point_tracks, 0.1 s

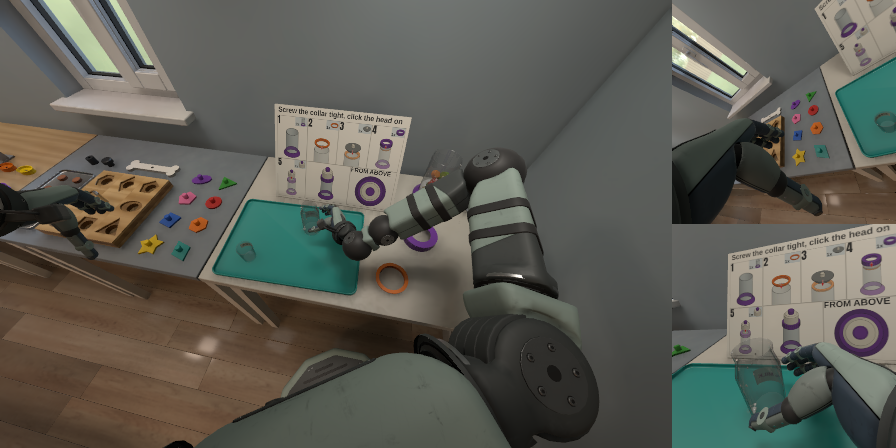R -56 -15 683, -77 9 64, 36 -75 55, 74, tips 13 -4 104, 18 82 105, 4 82 105, -10 82 102. L -402 8 379, 0 58 81, 34 76 -55, 81, tips 13 10 103, 18 -89 104, 3 -89 105, -11 -90 102. Base. Head -20 54. Camera 612, 0 -59 -81
0: (348.3, 213.6, 0.607)
1: (310.1, 230.0, 0.657)
2: (322.7, 207.2, 0.709)
3: (0.013, -0.004, 0.104)
4: (0.018, 0.082, 0.105)
5: (0.004, 0.082, 0.105)
6: (-0.010, 0.082, 0.102)
10: (14.4, 174.1, 0.282)
11: (89.6, 252.8, 0.352)
12: (103.9, 206.5, 0.407)
13: (0.013, 0.010, 0.103)
14: (0.018, -0.089, 0.104)
15: (0.003, -0.089, 0.105)
16: (-0.011, -0.090, 0.102)
base: (0.000, 0.000, 0.000)
head: (-0.350, 0.943)

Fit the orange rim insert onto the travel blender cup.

0: (359.7, 214.9, 0.592)
1: (319.7, 231.6, 0.642)
2: (331.8, 208.2, 0.694)
3: (0.013, -0.005, 0.104)
4: (0.018, 0.081, 0.105)
5: (0.004, 0.083, 0.105)
10: (14.4, 174.2, 0.281)
11: (89.5, 252.9, 0.351)
12: (103.8, 206.5, 0.406)
